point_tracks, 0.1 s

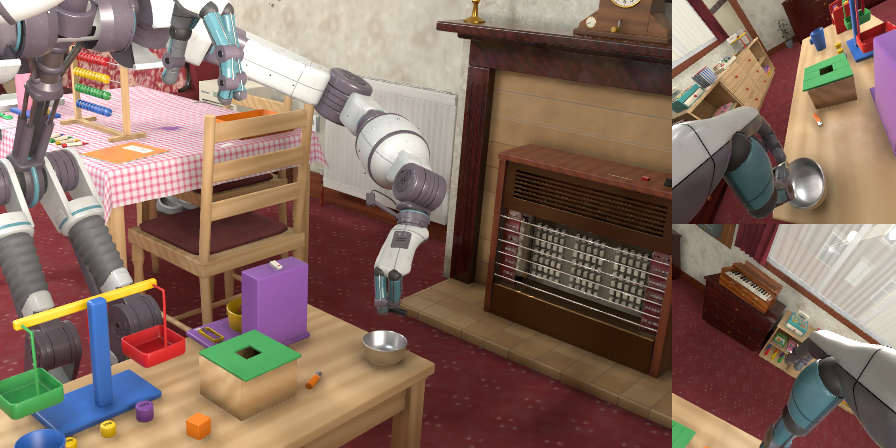R -182 -194 1071, -4 94 33, 71 26 -65, 119, tips 21 -14 152, 30 130 154, 6 130 155. L 103 169 1557, -4 94 34, 28 -31 91, 0, tips 24 -43 133, 27 -71 136, 9 -56 78. Camera 784, 3 -94 -33
0: (197.7, -13.5, 1.030)
1: (169.8, 72.3, 1.116)
2: (232.1, 86.9, 1.025)
3: (0.021, -0.014, 0.152)
4: (0.030, 0.130, 0.154)
5: (0.006, 0.130, 0.155)
10: (391.7, 252.4, 1.516)
11: (388.7, 307.2, 1.566)
12: (386.4, 311.4, 1.548)
13: (0.024, -0.043, 0.133)
14: (0.027, -0.071, 0.136)
15: (0.009, -0.056, 0.078)

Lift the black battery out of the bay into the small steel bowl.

0: (197.8, -13.5, 1.031)
1: (169.9, 72.3, 1.116)
2: (232.2, 86.9, 1.025)
10: (398.3, 258.6, 1.515)
11: (387.9, 311.6, 1.568)
12: (385.6, 315.9, 1.550)
13: (0.025, -0.047, 0.131)
14: (0.028, -0.065, 0.133)
15: (0.009, -0.055, 0.079)
